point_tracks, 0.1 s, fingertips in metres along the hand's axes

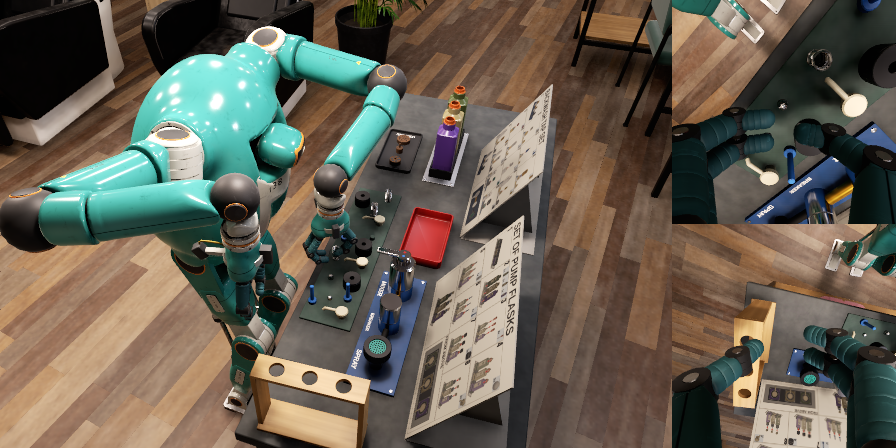R -149 132 988, -1 73 68, 5 -68 73, 36, tips 0 -27 145, 12 26 147, -12 26 147. L -13 79 1362, -1 73 68, 94 -23 25, 15, tips 0 17 130, 12 -15 131, -12 -16 131. Base. Camera 1866, 0 -73 -69
0: (242.5, 251.0, 0.906)
1: (247.0, 311.8, 0.968)
2: (252.2, 286.7, 1.009)
3 thumb: (0.000, -0.027, 0.145)
4 index: (0.012, 0.026, 0.147)
5 middle: (-0.012, 0.026, 0.147)
10: (329.6, 219.5, 1.279)
11: (336.5, 254.3, 1.366)
12: (322.7, 257.8, 1.357)
13 thumb: (0.000, 0.017, 0.130)
14 index: (0.012, -0.015, 0.131)
15 middle: (-0.012, -0.016, 0.131)
base: (0.000, 0.000, 0.000)

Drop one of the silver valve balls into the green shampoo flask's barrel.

0: (242.3, 251.3, 0.906)
1: (246.9, 312.0, 0.968)
2: (252.1, 287.0, 1.008)
4 index: (0.012, 0.026, 0.146)
10: (329.6, 224.4, 1.288)
11: (336.4, 258.8, 1.374)
12: (322.7, 262.3, 1.366)
